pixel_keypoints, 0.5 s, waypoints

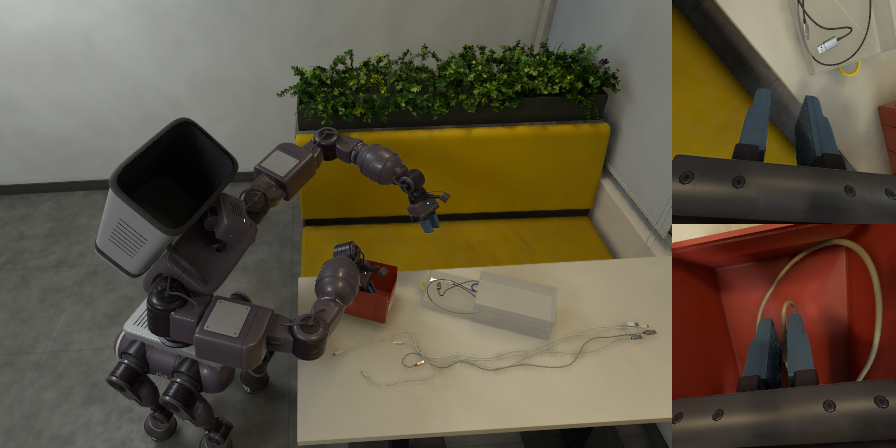R 110 225 1671, 44 76 47, -31 63 -71, 10. L 327 10 1736, 42 88 22, -72 47 -51, 25. Camera 1329, -3 -75 -66

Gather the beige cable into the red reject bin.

R518564503533599501532606505 L580456500
